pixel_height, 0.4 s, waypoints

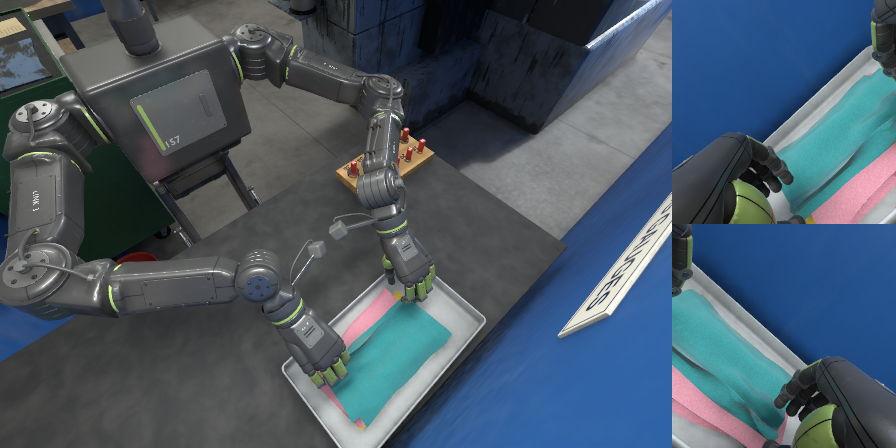R -24 627 132, 5 100 -7, 73 -8 -67, 32, tips 15 23 124, 21 70 126, 4 70 125, -12 70 121, -27 73 109. L 123 626 261, 4 100 -9, -54 10 83, 32, tips 15 -23 124, 21 -70 126, 4 -70 125, -12 -70 122, -28 -72 109. Base. Camera 705, -1 83 56, 100 1 0

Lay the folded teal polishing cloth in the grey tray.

R325349098499500500499t500501500i500500500m500500500r499500500l500500500 L399282100500500499501t500499500i500500500m500500500r500501500l500500500 B500500500
